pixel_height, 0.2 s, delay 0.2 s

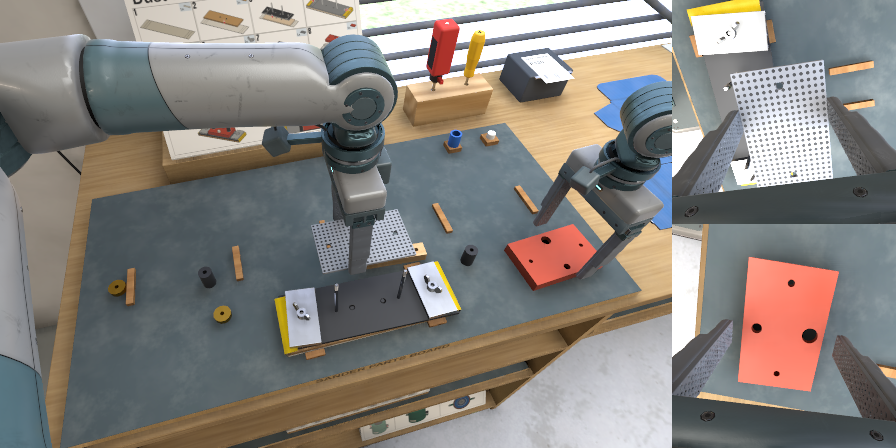R 387 569 394, -1 100 -1, -33 0 94, 104. L 19 488 348, 0 100 0, -23 0 97, 87. Base. Camera 632, 0 79 61, 100 0 0

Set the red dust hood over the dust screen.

R562243063 L350244143500500500489 B500500500
